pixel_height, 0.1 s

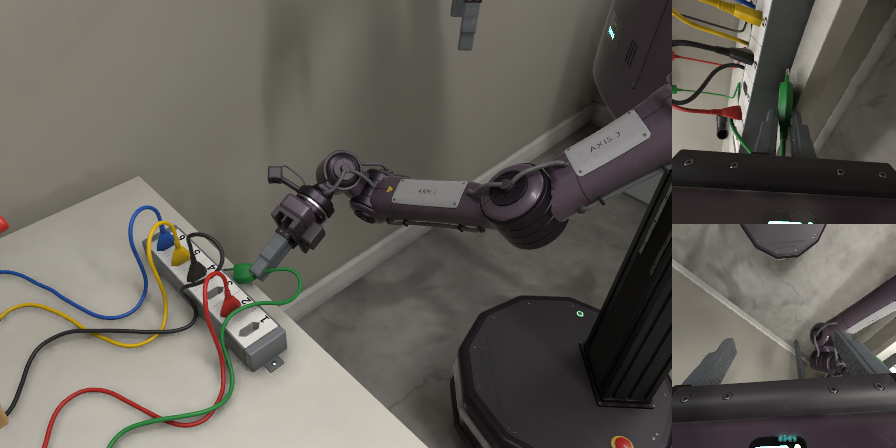R 193 384 881, 0 100 0, -5 0 -100, 110. L -121 686 648, -60 41 -69, 13 90 42, 12. Camera 703, 0 67 74, 100 0 0

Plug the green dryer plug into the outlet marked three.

R460023320500500500500 L260256045500500500488
